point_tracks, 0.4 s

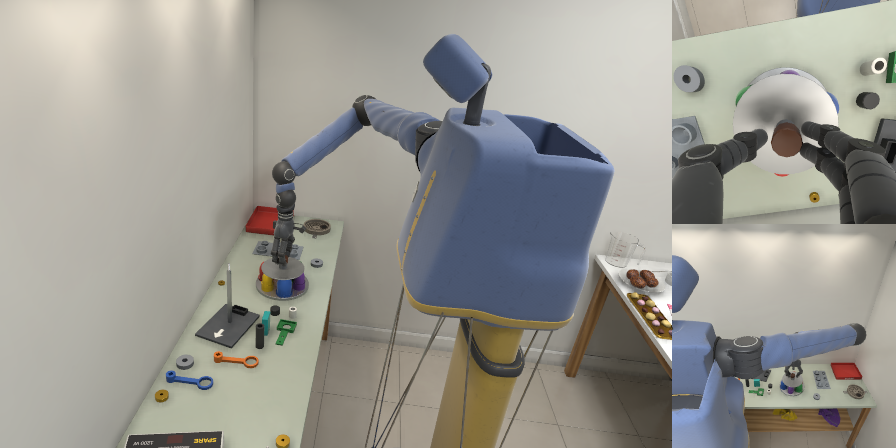R -211 133 2036, -8 89 45, -32 41 -85, 42, tips 0 -33 177, 15 32 178, -15 32 178. Base. Camera 1979, 8 -89 -46
0: (283.9, 229.8, 1.982)
1: (286.1, 252.4, 2.063)
2: (279.9, 259.5, 2.010)
3: (0.000, -0.033, 0.177)
4: (0.015, 0.032, 0.178)
5: (-0.015, 0.032, 0.178)
base: (0.000, 0.000, 0.000)

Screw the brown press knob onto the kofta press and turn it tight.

0: (283.5, 229.9, 1.982)
1: (280.0, 252.2, 2.061)
2: (285.2, 259.9, 2.011)
